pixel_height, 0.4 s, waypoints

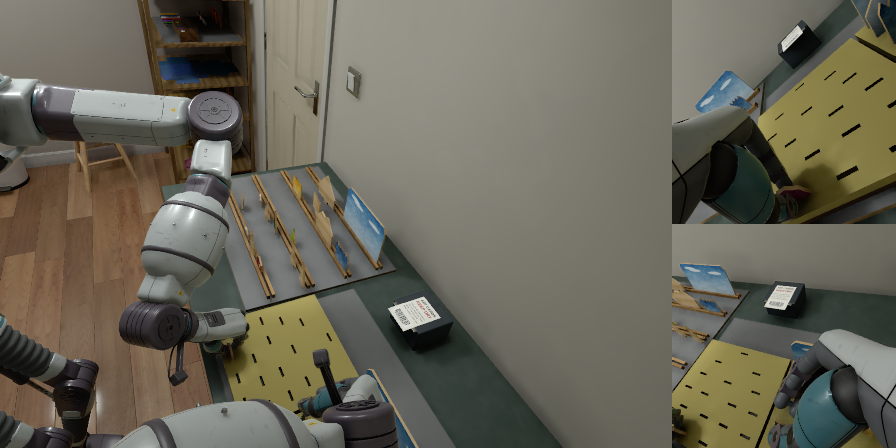R 30 652 344, -56 76 33, 77 34 53, 19, tips 21 38 153, 30 78 154, 6 78 154. L -170 822 557, -3 97 25, -81 12 -57, 0, tips 21 -45 153, 25 -70 155, 9 -55 79. Base. Camera 881, 6 62 78, 100 -9 0

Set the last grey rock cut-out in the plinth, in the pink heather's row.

R316400229500500500499t500500501i500500500m500500501 L229345059500500500508t500507500i499492500m500502508 B500500500
